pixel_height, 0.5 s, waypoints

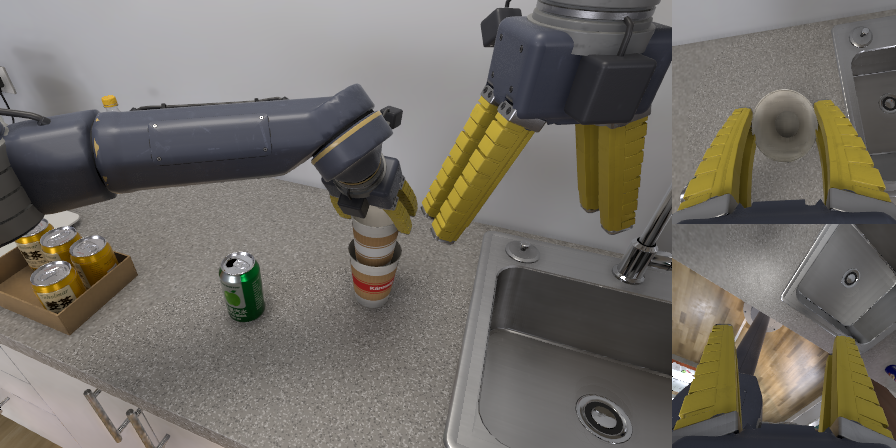R 152 207 273, 0 100 0, 100 0 9, 110. L 64 378 530, 25 81 53, 91 0 -42, 74. Camera 562, 0 60 80, 100 1 0

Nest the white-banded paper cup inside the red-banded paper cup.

R520223354 L376237131500500500498
